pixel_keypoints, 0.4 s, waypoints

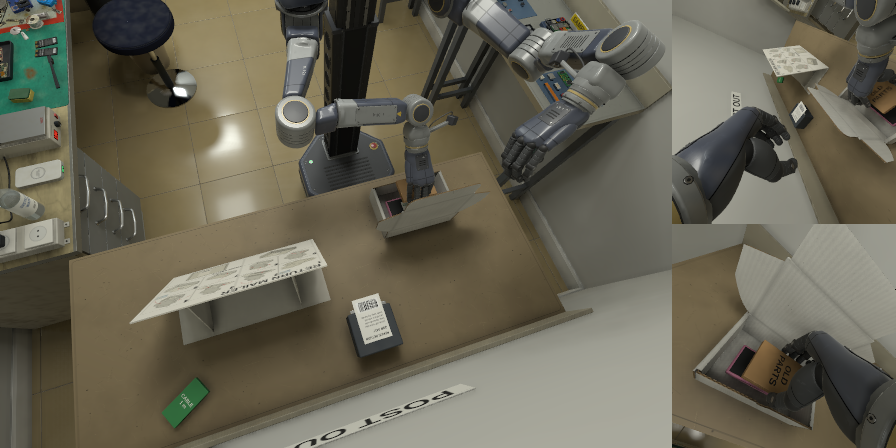R 238 -112 982, -3 35 94, 28 90 -32, 67, tips 15 9 125, 21 94 128, 4 88 126, -12 89 122, -27 87 110. L 379 -115 679, 9 70 71, 96 -26 13, 30, tips 16 -24 125, 21 -69 125, 4 -69 126, -13 -70 121, -27 -72 109. Base. Camera 983, 3 -35 -94

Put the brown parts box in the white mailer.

R590430524574442519582473524t499510500i500501499m501491499r500499500l500503499 L704333500696410501671420500t500500500i500500500m500500500r500501500l500500500 B500500500
